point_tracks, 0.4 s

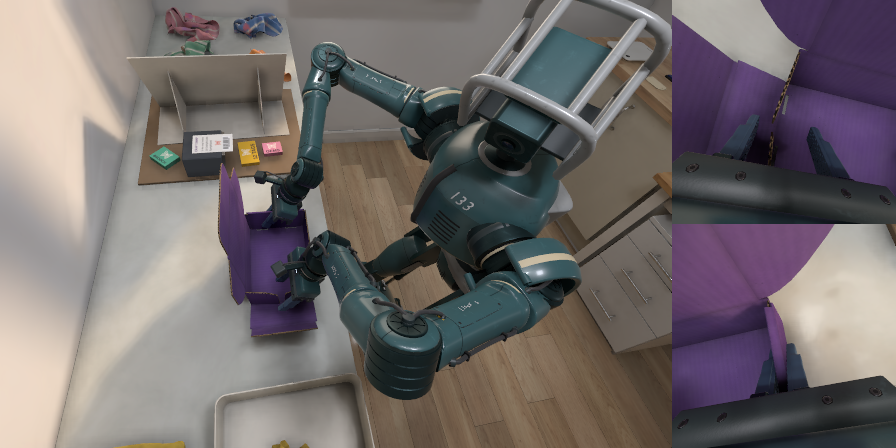R -188 -8 943, -58 53 62, -16 -82 56, 9. L -126 162 824, -57 54 62, -17 -82 55, 63. Base. Camera 815, 10 -58 -81
0: (287.6, 194.4, 0.869)
1: (266.0, 224.5, 0.935)
2: (265.6, 216.0, 0.951)
10: (308.1, 268.2, 0.750)
11: (280.3, 275.6, 0.847)
12: (283.3, 308.1, 0.801)
base: (0.000, 0.000, 0.000)

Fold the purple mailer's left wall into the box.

0: (287.7, 194.4, 0.869)
1: (266.0, 224.3, 0.936)
2: (265.5, 216.2, 0.951)
10: (312.4, 263.0, 0.732)
11: (283.5, 270.8, 0.830)
12: (286.9, 304.8, 0.783)
